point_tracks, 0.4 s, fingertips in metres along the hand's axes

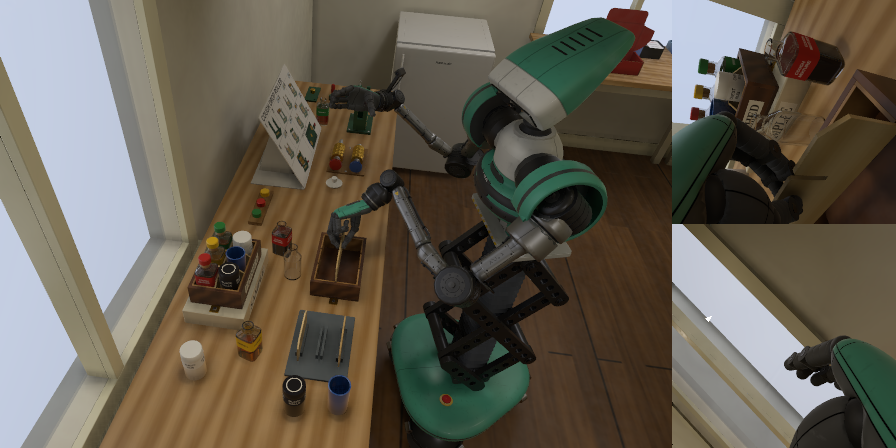R 52 -342 1425, -20 55 -81, -91 -42 -6, 96, tips 15 -12 123, 21 106 124, 4 106 125, -13 107 122, -28 104 102. L 14 54 1385, -18 97 17, 98 19 -6, 0, tips 15 -39 124, 24 -53 125, 6 -53 125, -10 -43 55, -22 -42 51. Base. Camera 1061, 5 -75 -66
0: (360.0, 89.3, 1.522)
1: (371.5, 112.2, 1.429)
2: (334.8, 94.6, 1.422)
3 thumb: (0.015, -0.012, 0.123)
4 index: (0.021, 0.106, 0.124)
5 middle: (0.004, 0.106, 0.125)
6 ring: (-0.013, 0.107, 0.122)
7 little: (-0.028, 0.104, 0.102)
10: (348.0, 200.1, 1.364)
11: (343.5, 243.0, 1.384)
12: (336.4, 241.6, 1.385)
13 thumb: (0.015, -0.039, 0.124)
14 index: (0.024, -0.053, 0.125)
15 middle: (0.006, -0.053, 0.125)
16 ring: (-0.010, -0.043, 0.055)
17 little: (-0.022, -0.042, 0.051)
base: (0.000, 0.000, 0.000)

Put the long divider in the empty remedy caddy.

0: (360.1, 89.3, 1.522)
1: (371.6, 112.2, 1.429)
2: (334.9, 94.6, 1.422)
10: (348.0, 200.6, 1.366)
11: (343.5, 243.3, 1.387)
12: (336.3, 241.9, 1.388)
13 thumb: (0.017, -0.052, 0.119)
14 index: (0.022, -0.047, 0.123)
15 middle: (0.006, -0.046, 0.122)
